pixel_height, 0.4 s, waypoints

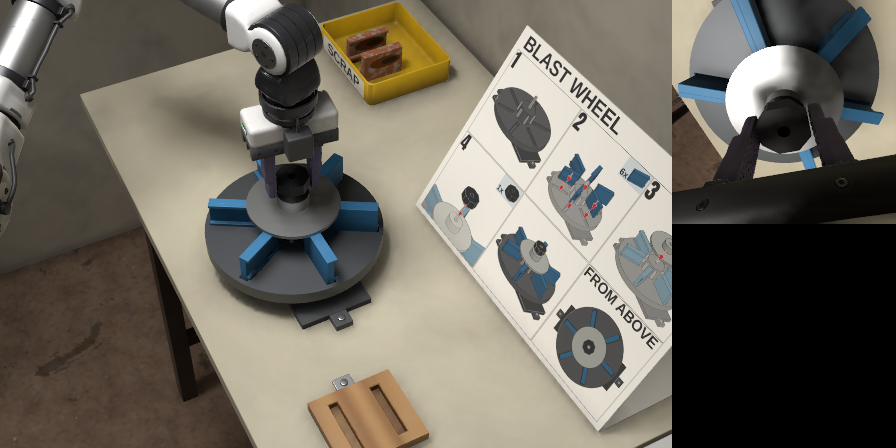R -58 903 913, 0 100 0, 94 0 34, 45. Base. Camera 1036, 0 73 68, 100 0 0

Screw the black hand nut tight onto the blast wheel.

R291180132500500500486 B500500500
